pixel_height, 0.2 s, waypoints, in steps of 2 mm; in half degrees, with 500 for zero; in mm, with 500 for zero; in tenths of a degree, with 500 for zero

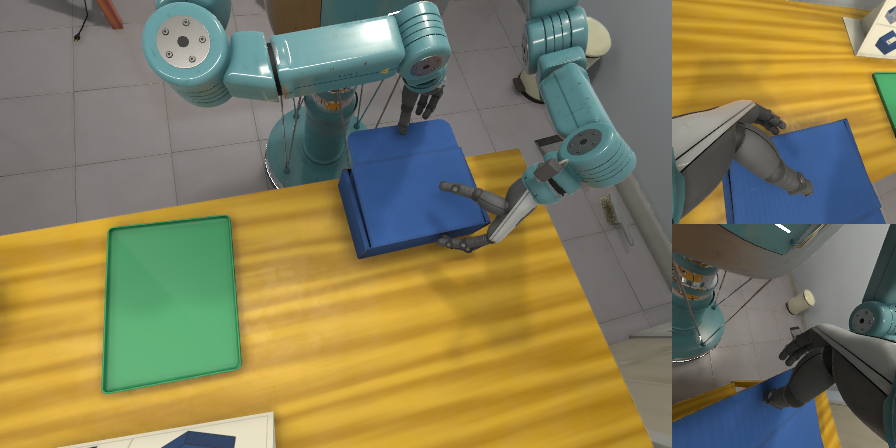R 215 524 399, 6 97 -24, 66 14 74, 52, tips 14 13 125, 21 80 125, 4 80 126. L 261 524 202, -77 57 29, -19 -64 75, 88, tips 15 5 124, 22 -98 126, 4 -98 125. Base. Camera 1449, 12 94 32, 99 -12 0

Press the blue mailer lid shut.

R407128446481505510501t501499500i500500500m500500500 L446214462500500500499t500500500i500500500m500500500 B500500500
